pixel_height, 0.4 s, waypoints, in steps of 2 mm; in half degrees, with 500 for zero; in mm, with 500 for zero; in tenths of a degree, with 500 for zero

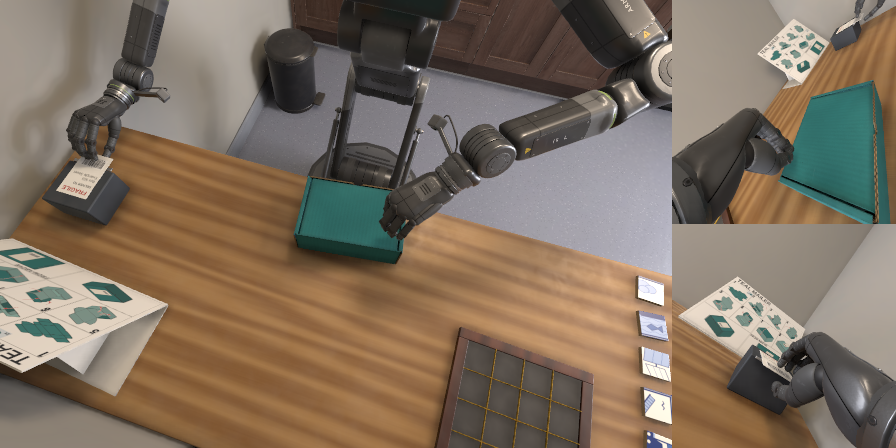R -554 693 489, -23 61 -75, -18 -79 -59, 24, tips 15 28 124, 21 66 125, 4 67 125, -12 67 122, -27 69 109. L 115 638 295, -27 95 -14, 84 31 45, 0, tips 14 -39 124, 21 -48 125, 4 -50 125, -13 -51 121, -27 -53 109. Base. Camera 1590, 1 91 41, 100 -1 0

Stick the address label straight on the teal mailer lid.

R097156449500500500497t501501500i500500501m500500500r500500500l500500500 L388220476500500500501t500496499i501499500m500500500r500499500l500500500 B500500500
